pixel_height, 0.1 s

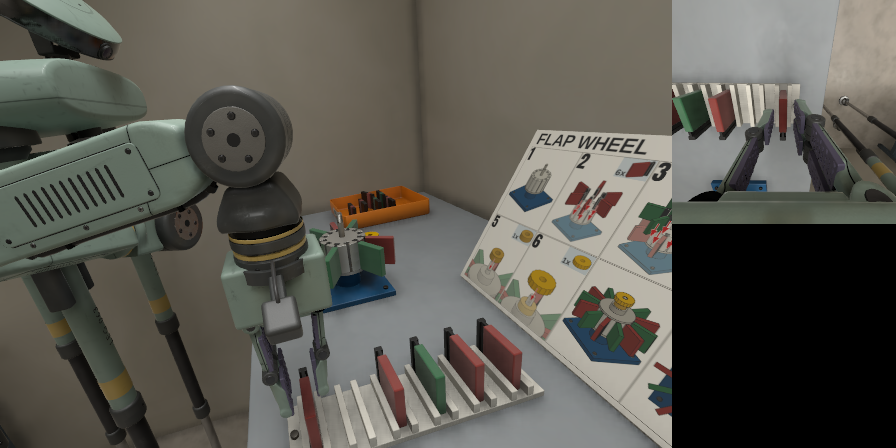R -71 257 251, 0 100 0, -98 0 -22, 25. Base. Camera 349, -5 34 94, 99 14 0

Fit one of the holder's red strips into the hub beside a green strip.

R303384088500500500500 B500500500
